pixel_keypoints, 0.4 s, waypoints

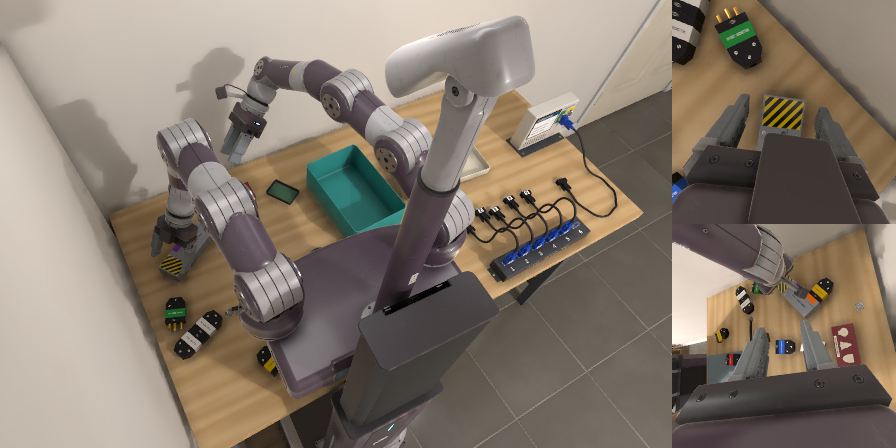R -267 -178 1246, -48 83 27, -52 -52 68, 42. L -438 94 1305, -31 82 47, -88 -44 19, 86. Base. Camera 2044, 7 -54 -84

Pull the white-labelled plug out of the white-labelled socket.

R415318473393386450386378459 L349507463325552460349580452
